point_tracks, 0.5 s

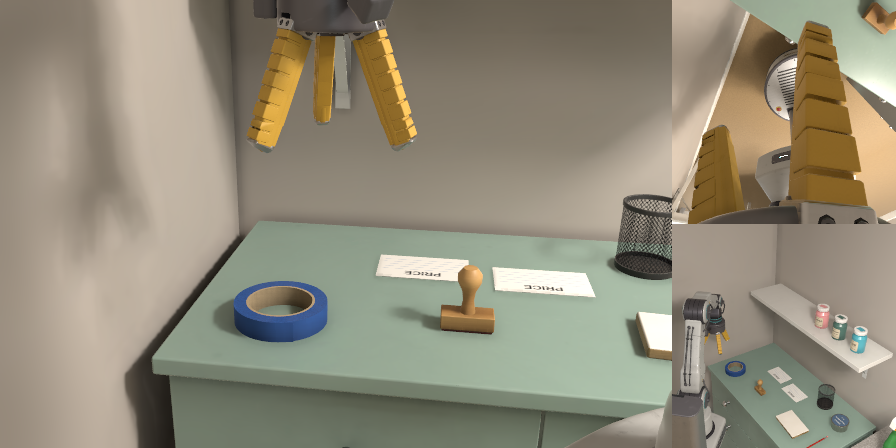R -6 -73 620, -2 93 36, 81 -20 56, 100. Camera 401, 0 -94 -34
0: (329.7, -3.3, 0.577)
1: (269.3, 149.4, 0.586)
2: (380.5, 131.2, 0.653)

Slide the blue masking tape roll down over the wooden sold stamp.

0: (303.8, 100.6, 0.669)
1: (269.3, 221.8, 0.701)
2: (322.2, 208.2, 0.741)
